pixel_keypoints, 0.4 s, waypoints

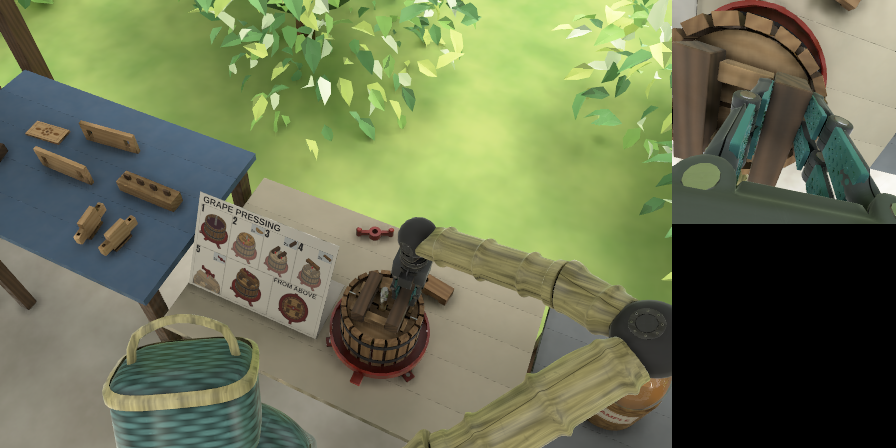R 173 164 1386, -1 59 81, 91 34 -24, 32. Base. Camera 2207, 0 -59 -81

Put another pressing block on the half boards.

R575564506561596505577606507 B500500500
